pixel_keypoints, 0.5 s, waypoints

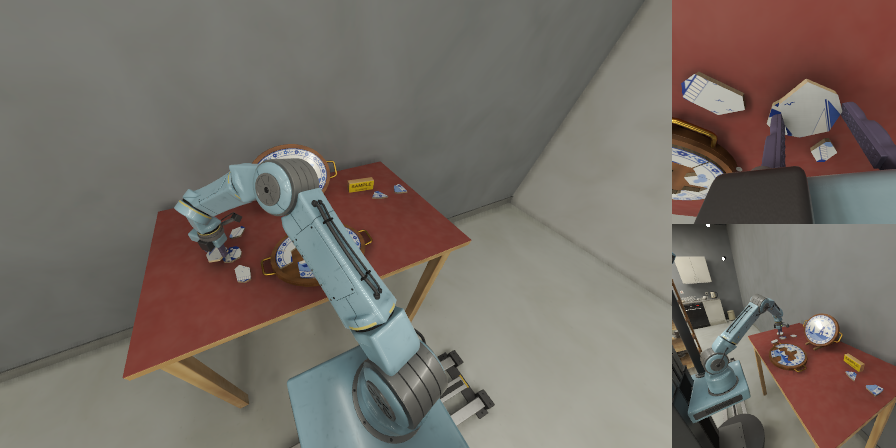R -370 94 731, -1 72 69, -95 -22 22, 57. Base. Camera 626, 0 -72 -69

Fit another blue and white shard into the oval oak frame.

R399498491410549471410526512 B500500500
